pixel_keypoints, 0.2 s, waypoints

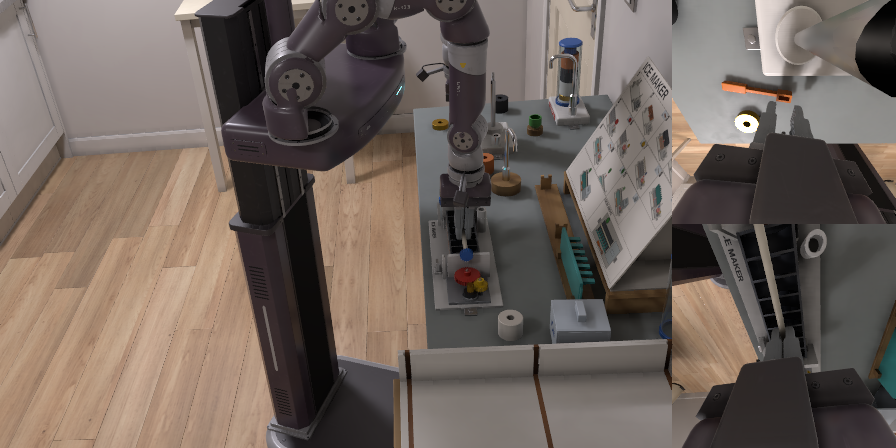R 256 14 1595, 6 82 57, 100 -2 -7, 6. L 315 -268 2043, 11 83 55, -24 56 -79, 24. Base. Camera 993, -11 -83 -55

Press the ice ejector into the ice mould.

R627437502620513502630512502 L620279500 B500500500
